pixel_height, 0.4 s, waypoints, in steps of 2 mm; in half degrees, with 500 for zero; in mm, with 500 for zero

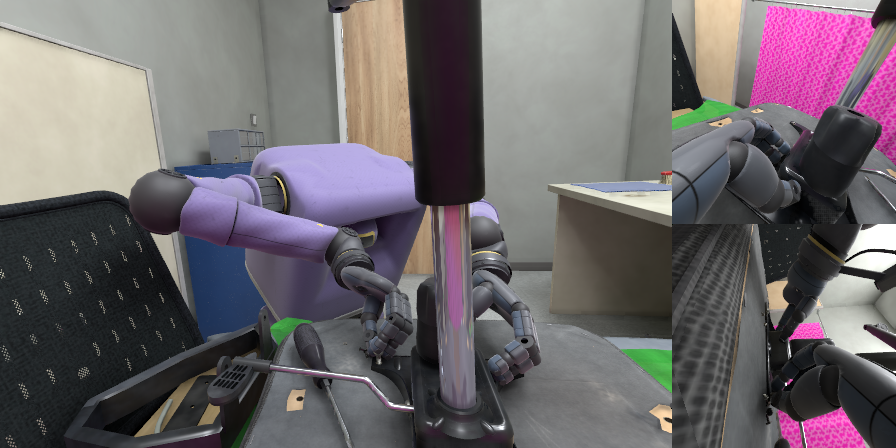R 38 247 404, -25 61 -75, 71 -41 -57, 0, tips 18 36 105, 26 51 107, 7 51 107. L 143 233 354, -68 56 -48, -58 -1 82, 35, tips 16 -22 105, 26 -73 106, 7 -73 106. Camera 1001, -1 21 98, 100 6 0

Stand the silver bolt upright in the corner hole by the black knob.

R375345376500500500511t499490500i500503500m500503500 L471353383500500500486t502494499i500503500m500501500
